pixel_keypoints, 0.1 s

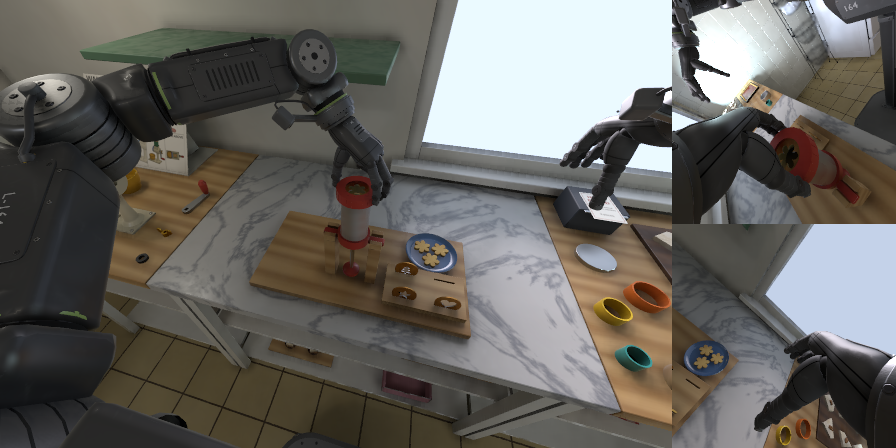R 344 -62 366, 0 70 72, 25 -69 68, 81, tips 13 -10 103, 18 89 104, 3 90 105, -11 90 102, -24 88 86. L 37 -61 458, 0 70 72, -85 -37 36, 70, tips 13 3 105, 20 -79 106, 5 -80 105, -8 -34 48, -18 -34 43. Base. Head 14 46. Camera 1359, 0 -70 -72

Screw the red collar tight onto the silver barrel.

R818296501 L525343494497432497544458492t500501500i500498500m500498500r500500500l500500500 B500500500
